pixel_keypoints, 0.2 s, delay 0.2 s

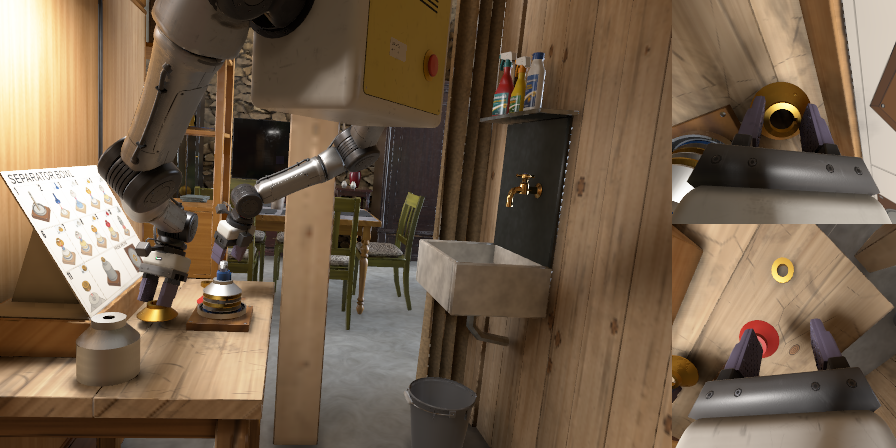R -300 88 1316, -37 86 34, 58 -7 81, 61. L -402 167 1059, -22 95 -21, -91 -12 39, 45. Base. Camera 404, 7 -99 -14

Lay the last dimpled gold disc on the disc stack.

R404490500 L346501484321570508327579489 B500500500
